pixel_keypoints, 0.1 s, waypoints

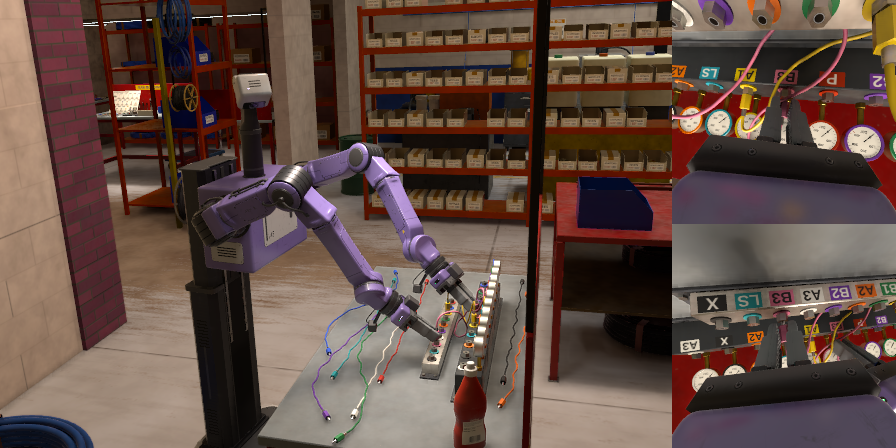R 252 286 1764, 80 58 14, 5 -30 95, 13. L 372 221 1853, 66 72 -19, 53 -28 80, 13. Base. Camera 859, -5 -96 -29

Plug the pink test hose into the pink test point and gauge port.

R560625499595666504594661497 L603570500634617497632620503 B500500500
